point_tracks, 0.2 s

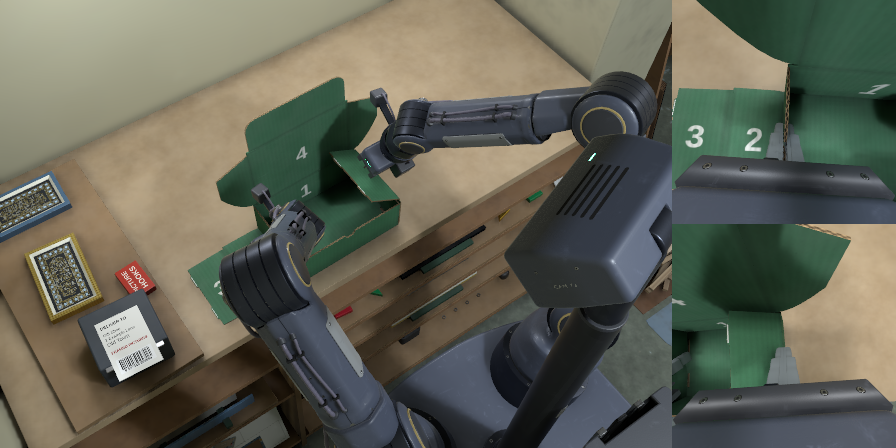R 77 -110 1428, -23 20 95, 82 -48 30, 0. L -115 42 1436, -24 17 96, 84 -47 29, 3. Base. Camera 1239, -1 -55 -83
0: (395.8, 145.1, 1.314)
1: (371.7, 166.6, 1.425)
2: (380.3, 161.8, 1.432)
10: (285.7, 235.7, 1.321)
11: (279.4, 242.4, 1.440)
12: (269.1, 248.1, 1.433)
base: (0.000, 0.000, 0.000)

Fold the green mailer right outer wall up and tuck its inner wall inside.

0: (393.8, 148.1, 1.316)
1: (359.9, 173.0, 1.420)
2: (385.8, 158.6, 1.439)
10: (285.8, 241.8, 1.335)
11: (278.9, 248.8, 1.452)
12: (269.6, 253.8, 1.446)
